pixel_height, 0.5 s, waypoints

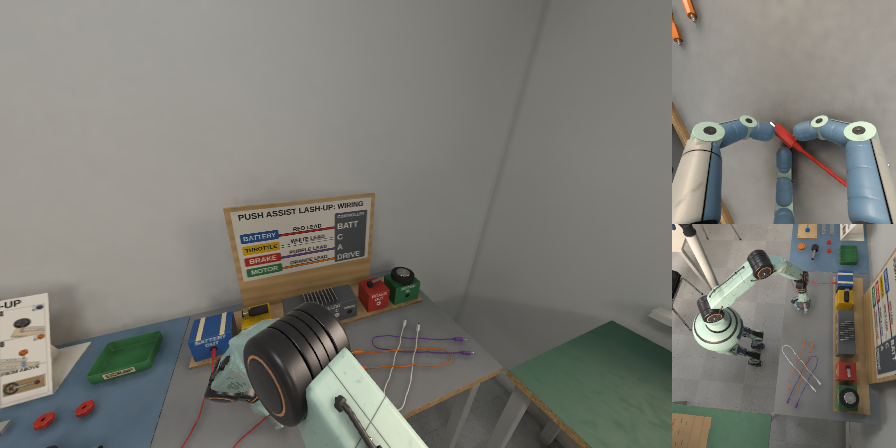R -140 732 402, 41 86 31, -69 51 -51, 24, tips 0 -20 132, 18 10 132, -18 10 132. Base. Head -19 23. Camera 739, 0 39 92, 100 0 0

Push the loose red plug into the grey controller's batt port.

R288398007500499500486t500505500i493497500m507495500 B500500500 E500499
